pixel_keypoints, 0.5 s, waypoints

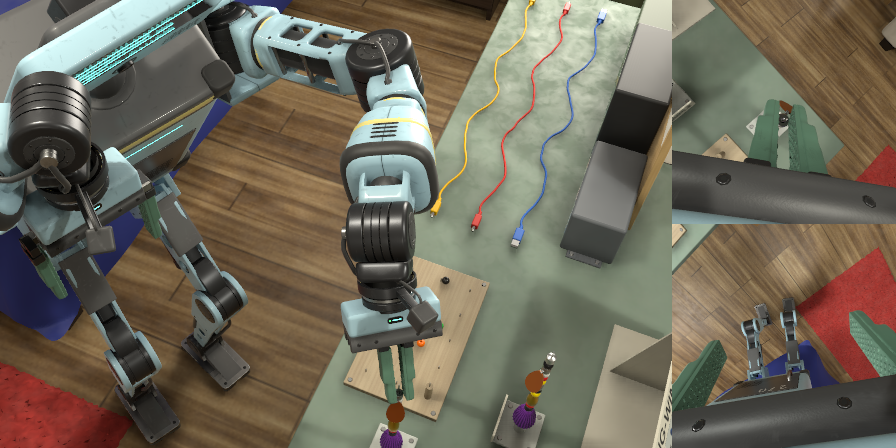R -252 34 888, 1 59 81, -75 53 -38, 110. L 78 204 998, 12 94 32, -98 17 -13, 11. Base. Camera 1142, -1 -59 -81

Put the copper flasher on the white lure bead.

R242442500 L552612500545750500579739501 B500500500
